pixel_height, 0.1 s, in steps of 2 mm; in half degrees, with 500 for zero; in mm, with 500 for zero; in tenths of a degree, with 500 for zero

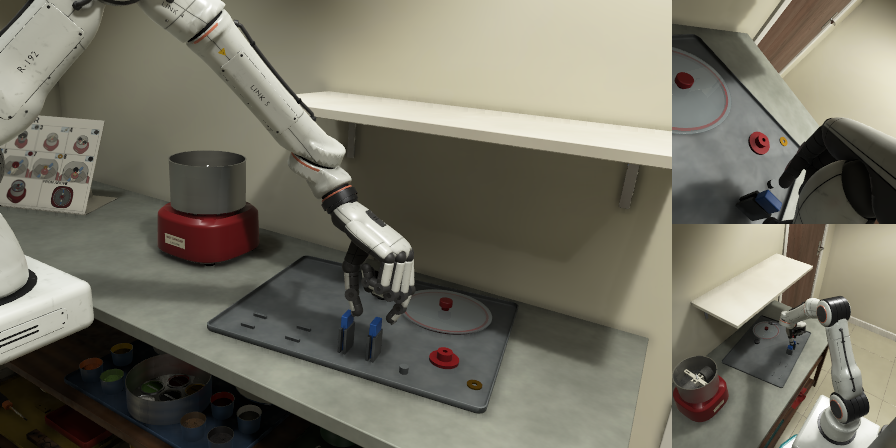R 94 456 878, -6 98 -16, 94 0 -34, 24, tips 21 35 176, 22 99 178, 9 62 105, -14 57 93, -30 55 85. Base. Camera 1355, 2 32 95, 100 -5 0

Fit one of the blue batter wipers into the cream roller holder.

R374316443500499500499t500502499i500498500m500500500r499500500l501500500 B500500500
